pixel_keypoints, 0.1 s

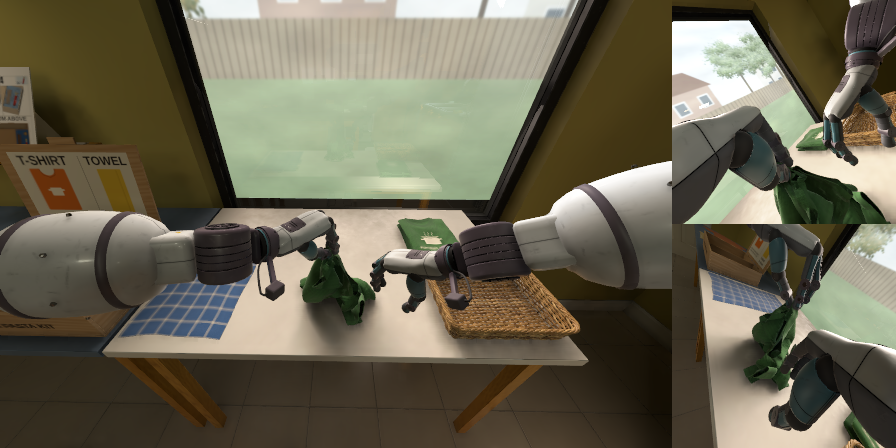R 139 172 546, -7 78 62, -69 -48 53, 60, tips 21 18 153, 30 98 155, 6 98 154. L -12 61 545, 38 45 81, -57 80 -19, 0, tips 17 -46 153, 29 -61 154, 5 -64 155. Base. Head 0 35. Camera 581, 0 -82 -57

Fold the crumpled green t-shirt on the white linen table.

R568554500570622496541587503t500499500i500500500m500500500 L467469487490513489494503488t508472489i500516493m502511494 B500500500
